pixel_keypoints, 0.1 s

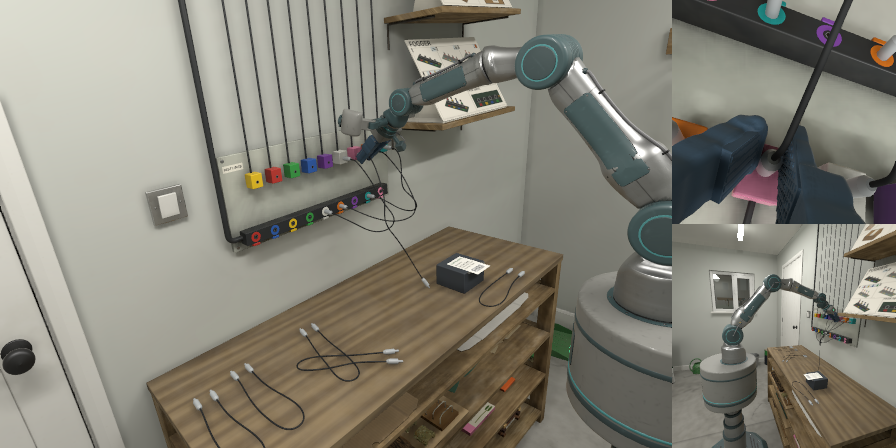R 84 -214 1331, -45 51 73, -70 31 -64, 13. Base. Camera 716, -9 -93 -35

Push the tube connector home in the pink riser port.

R544364503528398505520402499 B500500500
